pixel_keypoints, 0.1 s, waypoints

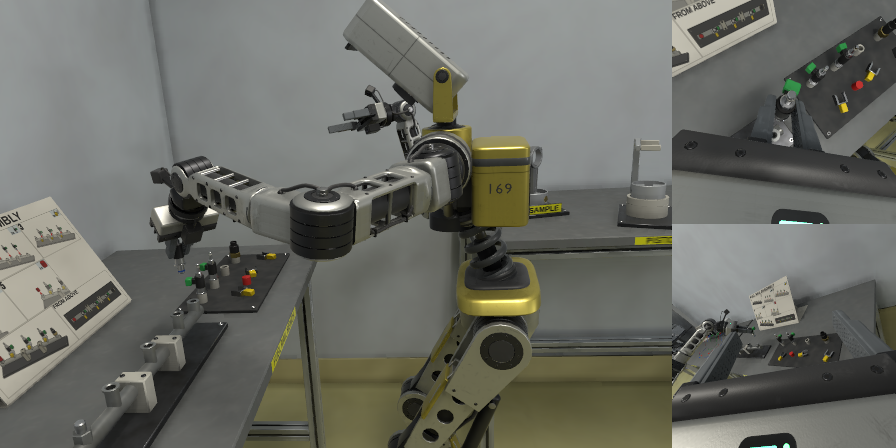R 10 -283 1485, -90 24 -37, -35 13 93, 110. L -310 50 1037, -34 62 71, 79 -22 57, 20. Base. Camera 472, -7 -96 -27

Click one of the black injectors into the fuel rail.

R540338500 L329506410340558423329560439 B500500500
